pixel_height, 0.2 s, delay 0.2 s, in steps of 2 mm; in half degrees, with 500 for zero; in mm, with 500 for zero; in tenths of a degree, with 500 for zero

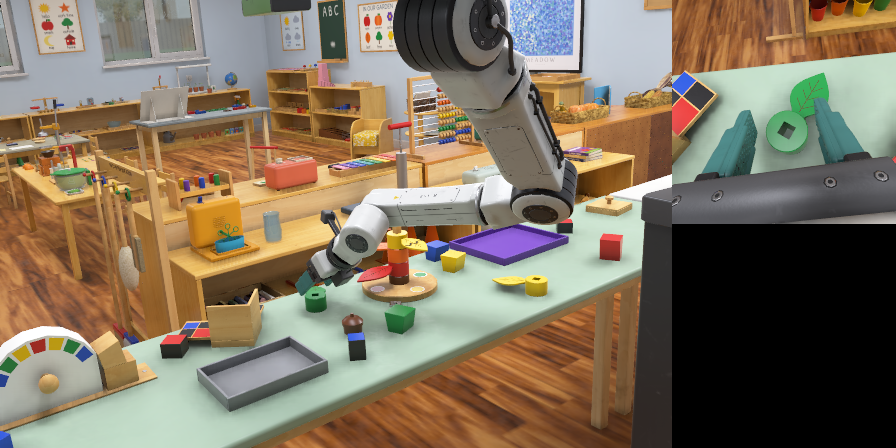R -82 508 1302, -49 66 58, 77 0 64, 58. Base. Camera 1368, -2 28 96, 100 7 0

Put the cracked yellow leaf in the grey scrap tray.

R334240471499521499500 B500500500
